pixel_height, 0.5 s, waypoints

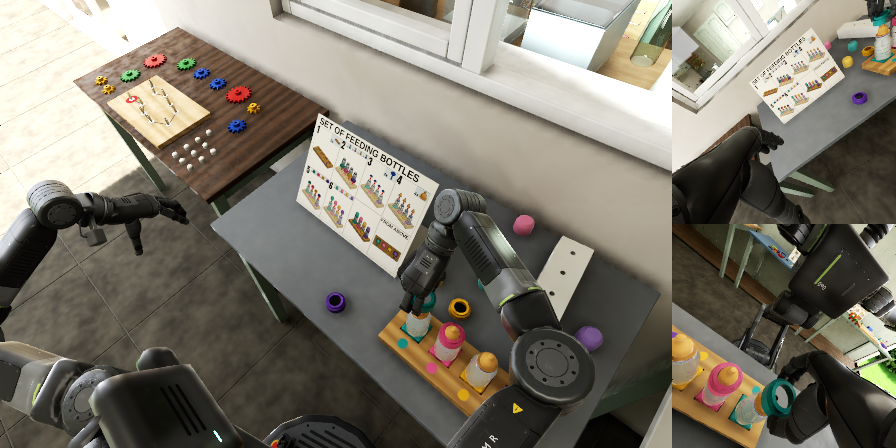R 109 774 352, 0 100 -1, -70 0 -71, 45, tips 15 15 124, 24 75 125, 6 75 125, -10 43 56, -22 41 51. L -463 682 492, 1 100 0, -72 0 -69, 96, tips 15 12 123, 21 -106 124, 4 -106 125, -13 -107 122, -28 -104 102. Base. Camera 974, -8 81 58, 100 10 0

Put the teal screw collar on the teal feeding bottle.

R419304164500496501485t501523496i499488498m500489497r500499500l500500500 L161234293500500500500 B500500500
